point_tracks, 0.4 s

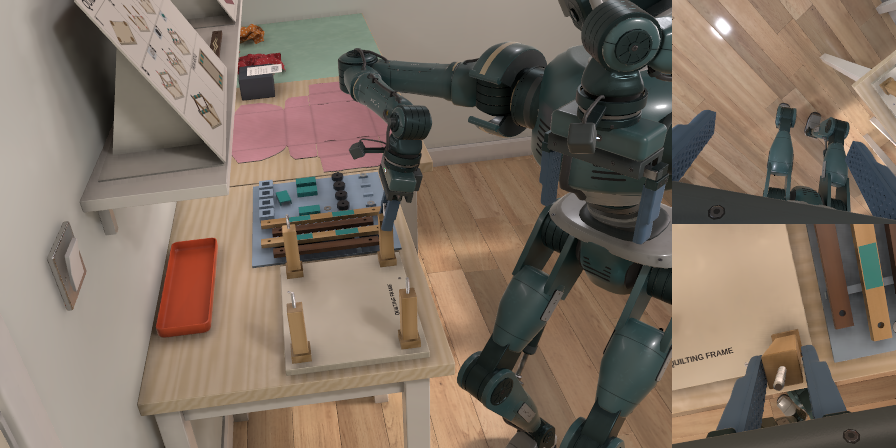R 98 -9 1324, -18 84 52, -9 -54 84, 30. L 301 -14 787, 8 83 55, -65 -37 66, 110. Base. Camera 840, -8 -83 -55
0: (398.7, 164.5, 1.262)
1: (387.0, 225.2, 1.303)
2: (383.1, 211.7, 1.344)
10: (607.0, 116.5, 0.722)
11: (545.0, 191.9, 0.830)
12: (645.6, 232.0, 0.744)
base: (0.000, 0.000, 0.000)

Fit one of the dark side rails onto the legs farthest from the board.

0: (395.3, 134.6, 1.237)
1: (384.0, 197.5, 1.279)
2: (380.1, 184.6, 1.321)
10: (607.0, 116.4, 0.722)
11: (545.1, 191.8, 0.830)
12: (645.7, 232.0, 0.744)
